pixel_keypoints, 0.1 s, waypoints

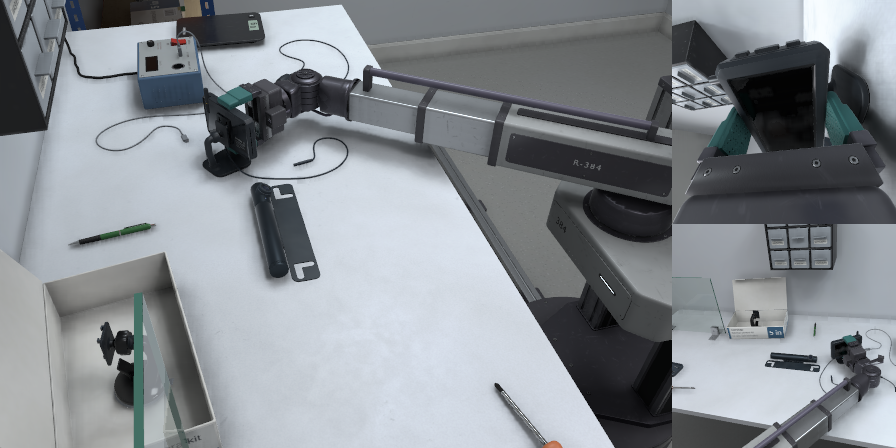R -193 -184 1175, -73 46 -51, 1 75 66, 86. Camera 709, 0 -75 -66

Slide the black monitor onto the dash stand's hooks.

R445317497392318501399384496
